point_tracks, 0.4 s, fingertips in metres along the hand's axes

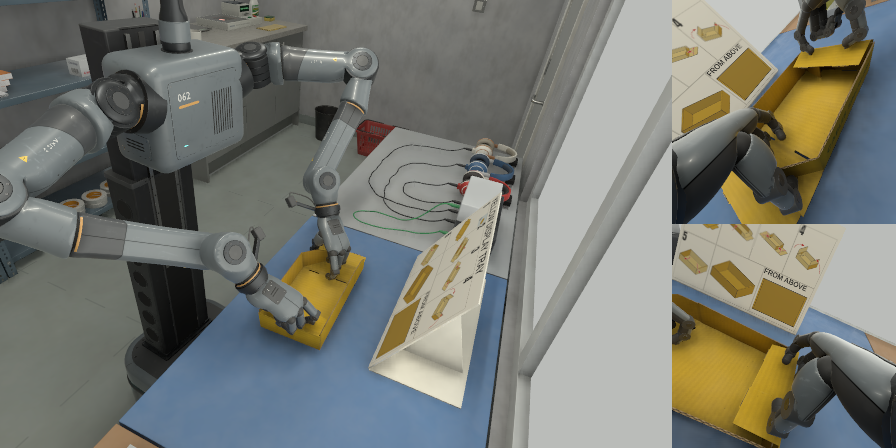R -96 199 875, 1 65 76, 90 33 -29, 33, tips 17 12 110, 27 81 113, 6 44 75, -13 40 67. L -32 112 1067, -23 79 56, -57 -58 59, 35, tips 17 -11 112, 27 -81 113, 6 -44 75, -13 -40 67. Camera 1541, 10 -82 -56
0: (284.0, 287.3, 0.784)
1: (278.8, 312.4, 0.883)
2: (300.8, 322.5, 0.867)
3 thumb: (0.017, 0.012, 0.110)
4 index: (0.027, 0.081, 0.113)
5 middle: (0.006, 0.044, 0.075)
6 ring: (-0.013, 0.040, 0.067)
10: (333.5, 229.9, 1.000)
11: (316.9, 259.7, 1.083)
12: (328.7, 273.4, 1.051)
13 thumb: (0.017, -0.011, 0.112)
14 index: (0.027, -0.081, 0.113)
15 middle: (0.006, -0.044, 0.075)
16 ring: (-0.013, -0.040, 0.067)

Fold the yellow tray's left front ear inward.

0: (283.1, 294.8, 0.787)
1: (278.9, 319.4, 0.885)
2: (299.4, 329.0, 0.870)
3 thumb: (0.014, 0.016, 0.113)
4 index: (0.027, 0.082, 0.114)
5 middle: (0.006, 0.044, 0.074)
10: (327.3, 242.2, 0.957)
11: (312.5, 275.7, 1.035)
12: (329.0, 286.9, 1.009)
